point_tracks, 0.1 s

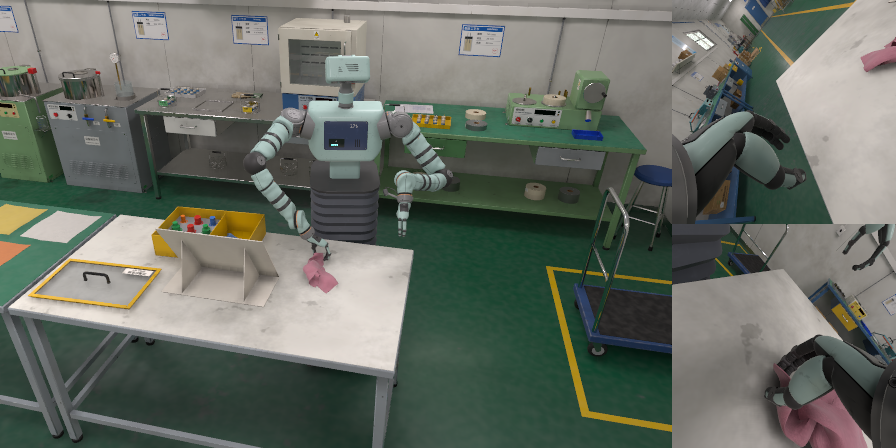R -65 141 2188, 0 87 50, 97 13 -22, 25, tips 13 20 104, 18 57 105, 4 59 105. L 262 27 2069, -1 86 50, 3 -50 86, 40, tips 12 -13 104, 18 -66 105, 3 -66 105. Base. Camera 1232, 1 -87 -50
0: (319.5, 231.9, 2.128)
1: (314.8, 255.2, 2.192)
2: (324.9, 256.7, 2.183)
3: (0.013, 0.020, 0.104)
4: (0.018, 0.057, 0.105)
5: (0.004, 0.059, 0.105)
10: (401.9, 203.6, 2.008)
11: (399.0, 226.0, 2.095)
12: (400.2, 233.6, 2.043)
13: (0.012, -0.013, 0.104)
14: (0.018, -0.066, 0.105)
15: (0.003, -0.066, 0.105)
base: (0.000, 0.000, 0.000)

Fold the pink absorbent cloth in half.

0: (319.5, 232.4, 2.129)
1: (317.5, 256.0, 2.191)
2: (322.0, 256.7, 2.187)
3: (0.015, 0.044, 0.097)
4: (0.017, 0.043, 0.101)
5: (0.004, 0.050, 0.103)
10: (401.8, 203.6, 2.008)
11: (398.9, 226.0, 2.094)
12: (400.1, 233.6, 2.043)
base: (0.000, 0.000, 0.001)
